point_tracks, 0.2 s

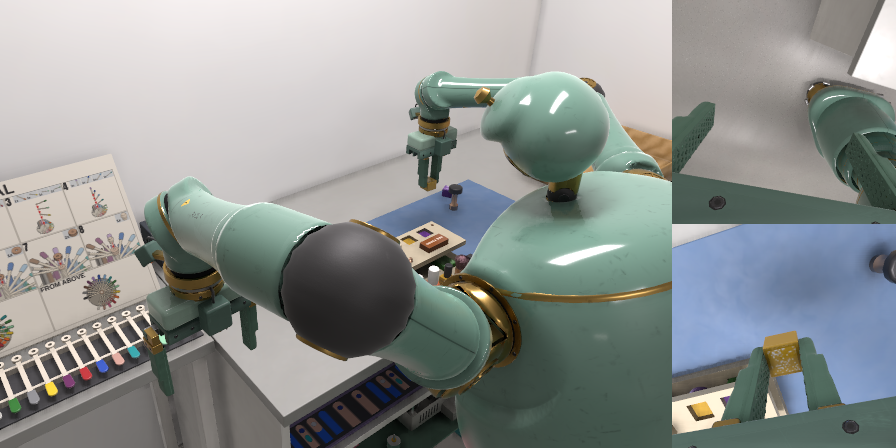R 215 -103 1339, 0 85 53, 82 -31 49, 26. L -161 173 736, 0 86 51, 75 -34 56, 110. Base. Camera 745, 0 -86 -52
0: (432.0, 130.1, 1.276)
1: (420.3, 181.2, 1.328)
2: (434.9, 175.9, 1.350)
10: (196.7, 283.4, 0.674)
11: (251.1, 336.2, 0.772)
12: (161.4, 384.7, 0.699)
base: (0.000, 0.000, 0.000)

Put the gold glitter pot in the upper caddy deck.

0: (425.9, 138.7, 1.230)
1: (418.4, 189.9, 1.287)
2: (424.9, 187.5, 1.297)
10: (196.4, 283.6, 0.674)
11: (250.9, 336.4, 0.772)
12: (161.1, 385.0, 0.699)
